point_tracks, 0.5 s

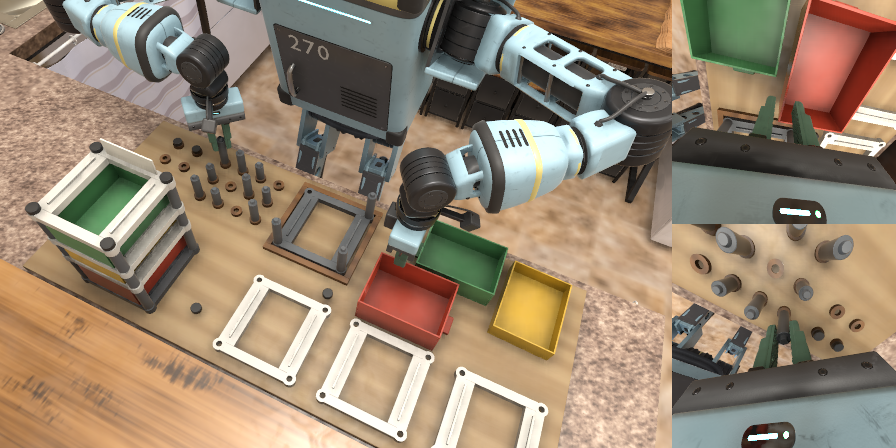R -243 -172 1014, -5 55 83, -94 26 -23, 17. L 122 53 862, -4 56 83, -43 74 -52, 24. Base. Camera 845, 5 -55 -83
0: (210.6, 98.5, 0.914)
1: (228.7, 140.1, 1.018)
2: (211.5, 143.9, 1.010)
10: (415.0, 214.1, 0.762)
11: (398.4, 261.7, 0.850)
12: (407.0, 243.0, 0.873)
base: (0.000, 0.000, 0.000)

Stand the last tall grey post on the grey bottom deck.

0: (217.2, 69.8, 0.845)
1: (231.7, 118.4, 0.948)
2: (221.6, 120.5, 0.943)
10: (415.1, 214.0, 0.762)
11: (398.5, 261.7, 0.850)
12: (407.0, 243.0, 0.873)
